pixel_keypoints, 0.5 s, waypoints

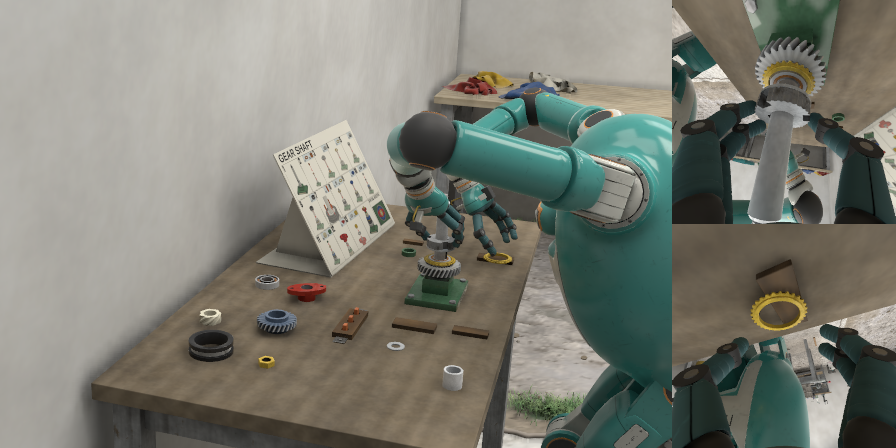R 387 43 2149, 49 87 2, 56 -33 76, 79, tips 0 -49 145, 12 47 146, -12 47 146. L 221 25 1928, 34 64 68, -86 -7 50, 50, tips 0 34 145, 12 -37 147, -12 -28 146. Camera 766, 3 -95 -32

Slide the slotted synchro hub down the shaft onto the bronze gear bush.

R638460500652538499672514501t500500500i500500500m500500500 L587467502591522500614525504t500492499i500510498m500501500
